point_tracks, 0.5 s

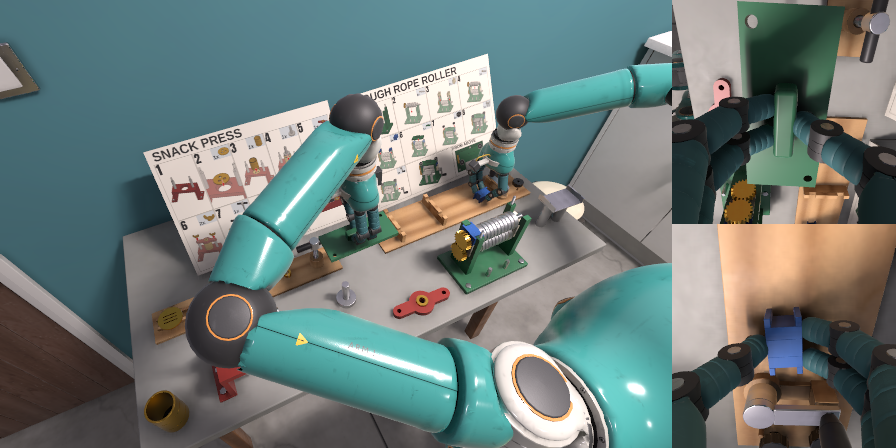R 392 -87 968, 3 65 76, -50 -64 58, 20, tips 0 -18 147, 12 18 147, -12 19 147. L 41 9 679, 6 63 77, -41 -69 60, 8, tips 0 13 145, 12 -12 146, -12 -12 146. Base. Camera 726, -5 -65 -75
0: (497.1, 154.0, 0.877)
1: (489.0, 194.7, 0.956)
2: (477.9, 185.8, 0.979)
3: (0.000, -0.018, 0.147)
4: (0.012, 0.018, 0.147)
5: (-0.012, 0.019, 0.147)
10: (356.3, 181.1, 0.587)
11: (353.9, 222.7, 0.688)
12: (360.6, 233.1, 0.671)
13: (0.000, 0.013, 0.145)
14: (0.012, -0.012, 0.146)
15: (-0.012, -0.012, 0.146)
base: (0.000, 0.000, 0.000)

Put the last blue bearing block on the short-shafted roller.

0: (498.7, 149.4, 0.867)
1: (488.0, 189.0, 0.951)
2: (481.5, 183.8, 0.964)
3: (0.000, -0.004, 0.140)
4: (0.012, 0.007, 0.144)
5: (-0.012, 0.007, 0.144)
10: (356.4, 180.8, 0.586)
11: (354.9, 223.9, 0.685)
12: (359.7, 231.4, 0.673)
13: (0.000, -0.012, 0.132)
14: (0.012, 0.008, 0.136)
15: (-0.012, 0.008, 0.136)
